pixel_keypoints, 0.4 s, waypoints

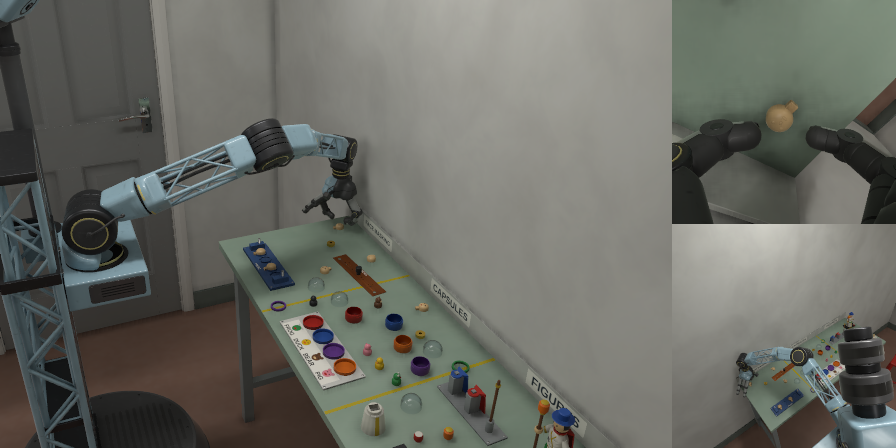R 11 -13 2357, -3 86 51, -83 -31 46, 40, tips 0 -33 158, 30 124 157, 0 30 160, -30 124 158. Base. Camera 1138, 2 -88 -47

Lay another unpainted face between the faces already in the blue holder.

R503458505508506506496499504t500501500i500500500m500501501r500501499 B500500500
